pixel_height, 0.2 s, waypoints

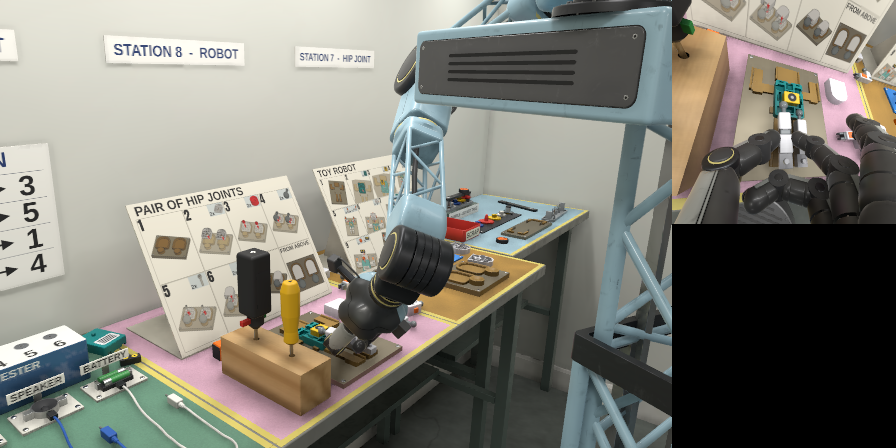R 23 448 883, -32 72 62, 64 -31 70, 12, tips 0 -17 176, 30 90 178, 0 19 180, -30 -25 119. Camera 510, 0 27 96, 100 -1 0

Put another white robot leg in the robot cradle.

R345335059501502499488t500510496i500500500m500485495r500500500
